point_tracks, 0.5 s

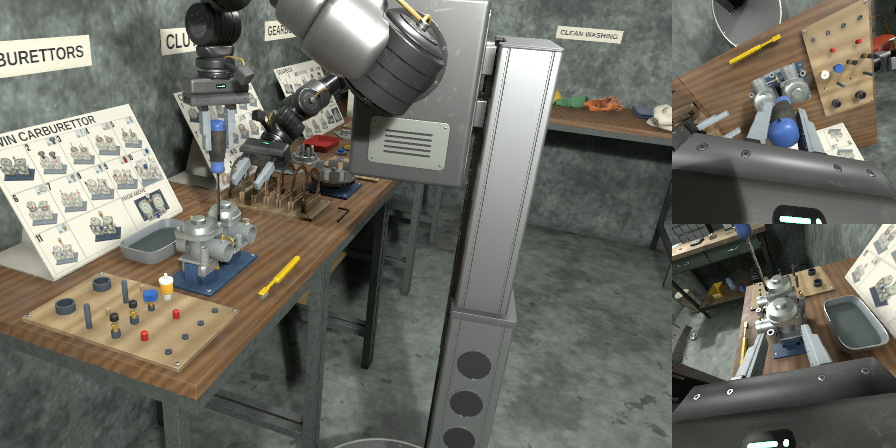R -200 -98 1251, -36 70 -61, -93 -20 32, 48. L -221 -153 1040, -4 93 37, -84 17 -52, 33. Base. Camera 1428, 6 -92 -40
0: (269.4, 146.7, 1.324)
1: (259.7, 182.3, 1.240)
2: (233.4, 177.1, 1.262)
10: (214.6, 75.8, 0.996)
11: (203.6, 142.8, 1.027)
12: (230.2, 140.2, 1.054)
base: (0.000, 0.000, 0.000)

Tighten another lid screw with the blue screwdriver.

0: (269.4, 146.7, 1.324)
1: (259.8, 182.3, 1.240)
2: (233.5, 177.2, 1.262)
10: (214.3, 76.0, 0.996)
11: (218.8, 142.5, 1.036)
12: (219.0, 139.6, 1.054)
